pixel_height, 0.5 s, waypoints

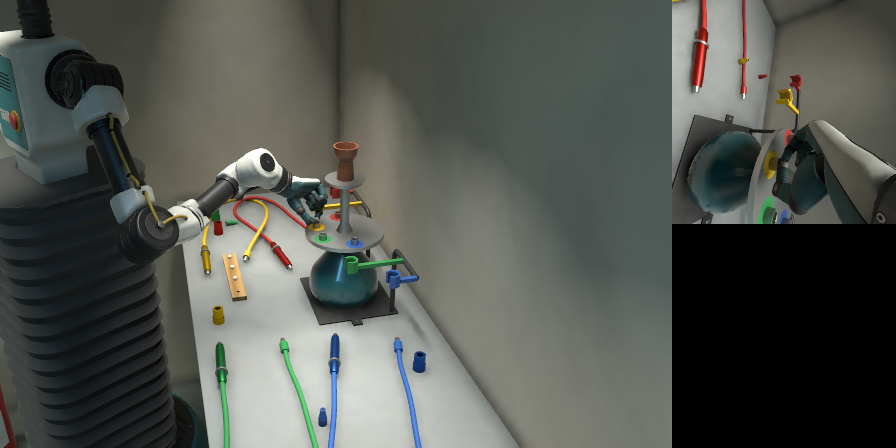R -34 717 1465, 58 79 -22, 36 0 93, 2, tips 17 32 107, 19 55 108, 6 45 64, -10 42 57, -22 41 52. Base. Camera 922, 0 44 90, 100 -1 0

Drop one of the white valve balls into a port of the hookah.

R303219204503500509515t500494500i498514500m500500507r500499504l500499503 B500500500
